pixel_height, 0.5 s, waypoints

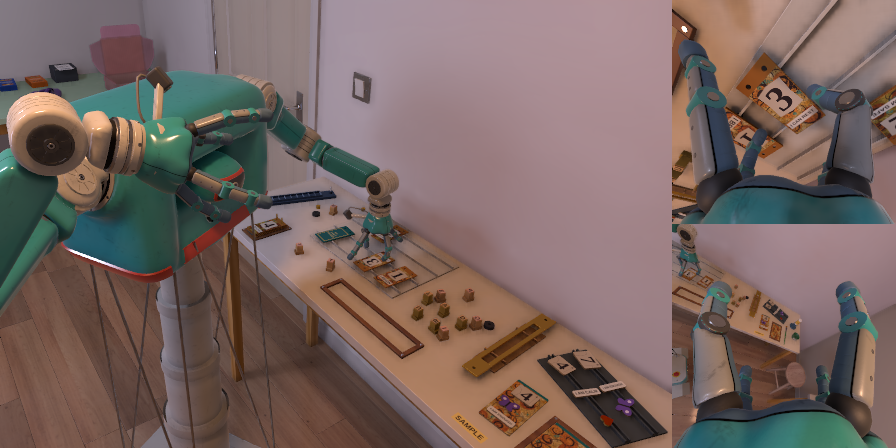R -101 278 609, 82 34 46, 44 15 -89, 126, tips 0 -73 123, 72 0 123, 0 72 123, -72 0 123. L 155 845 1322, -1 100 0, -56 0 83, 66, tips 0 40 123, 90 0 114, 0 -39 123, -93 0 111. Base. Camera 898, 2 50 87, 100 -5 0

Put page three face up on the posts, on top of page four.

R241167620 L373259022500500499494t500498500i506500495m500502500r498500498 B500500500
